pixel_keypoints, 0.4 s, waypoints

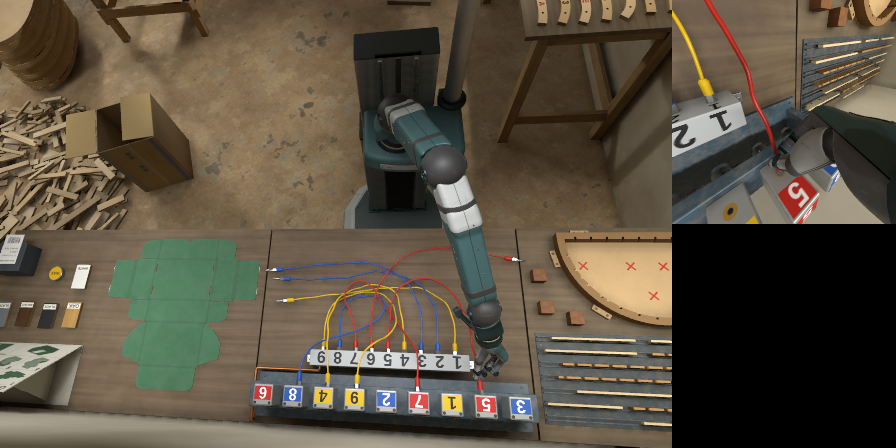R 386 408 1125, -32 89 31, 91 20 37, 0, tips 17 37 125, 17 50 125, 7 45 63. Base. Camera 1388, -14 -37 -92

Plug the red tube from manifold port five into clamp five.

R662672500638726497647727501t498490499i498517500m500500510 B500500500
